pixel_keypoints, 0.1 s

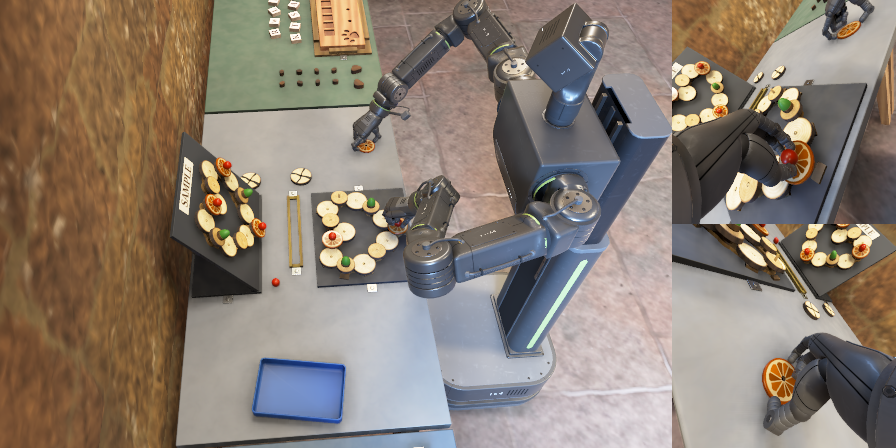R 92 -238 1753, 0 60 80, -82 46 -34, 33, tips 13 8 92, 13 71 92, 5 36 63, -8 34 56, -18 33 50. L 163 -7 1510, -1 60 80, 90 35 -25, 14, tips 8 -23 104, 21 -49 105, 5 -50 105, -9 -36 47, -18 -35 43. Base. Camera 1259, 1 -60 -80

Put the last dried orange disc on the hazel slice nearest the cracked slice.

R531341501535380500523389502t500503500i501498501m500500499r500500499l500500499 L565451500567499499553490501t500501500i500498500m500497500r500500500l501501501 B500500500
